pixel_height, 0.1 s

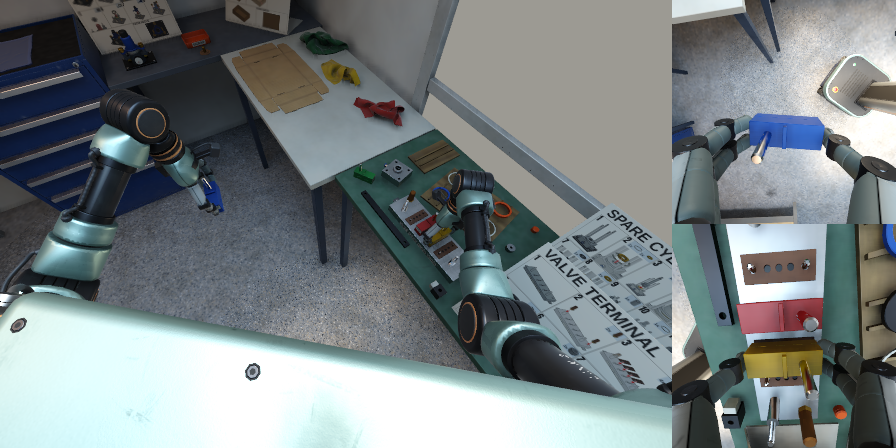R 313 728 390, 0 100 0, 86 1 50, 71, tips 0 -45 145, 12 43 146, -12 44 146. L -299 520 386, 8 99 8, 36 5 -93, 71, tips 0 47 146, 12 -42 146, -12 -42 147. Base. Camera 788, 0 86 50, 100 0 0

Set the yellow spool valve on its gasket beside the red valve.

R437234053500500500485t500511499i500490499m500491499 L209193268500500500485t500488499i500510499m500510499 B500500500
